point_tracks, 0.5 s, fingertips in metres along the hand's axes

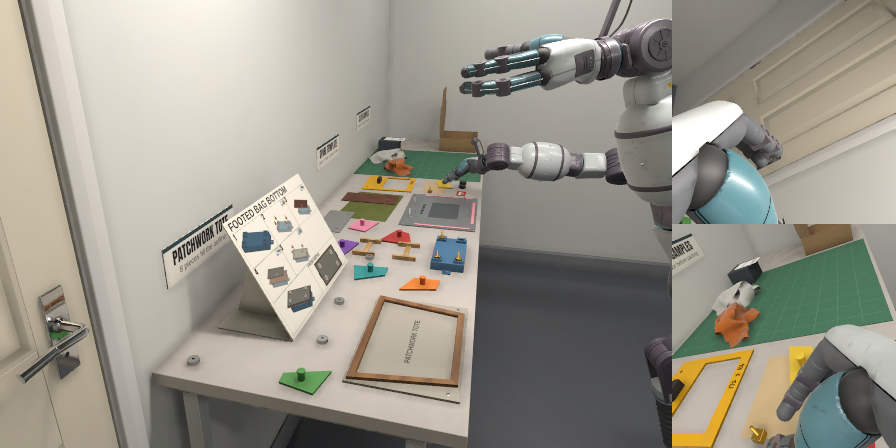R 464 -185 2023, -76 52 39, 30 -25 92, 6, tips 21 39 153, 23 77 155, 9 54 93. L 240 -258 789, -86 -9 50, 47 -50 73, 119, tips 21 14 152, 30 -130 154, 6 -130 154. Base. Camera 636, -1 -93 -36
0: (471.6, 162.0, 1.975)
1: (446.2, 178.9, 2.010)
2: (446.8, 177.9, 2.035)
3 thumb: (0.021, 0.039, 0.153)
4 index: (0.023, 0.077, 0.155)
5 middle: (0.009, 0.054, 0.093)
10: (564.5, 58.0, 0.729)
11: (493.2, 53.7, 0.840)
12: (471.9, 76.0, 0.738)
13 thumb: (0.021, 0.014, 0.152)
14 index: (0.030, -0.130, 0.154)
15 middle: (0.006, -0.130, 0.154)
base: (0.000, 0.000, 0.000)

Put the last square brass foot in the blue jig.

0: (470.7, 163.2, 1.991)
1: (445.4, 179.6, 2.031)
2: (446.3, 178.5, 2.054)
10: (564.6, 57.6, 0.729)
11: (493.3, 53.2, 0.839)
12: (472.0, 75.5, 0.738)
13 thumb: (0.021, 0.013, 0.152)
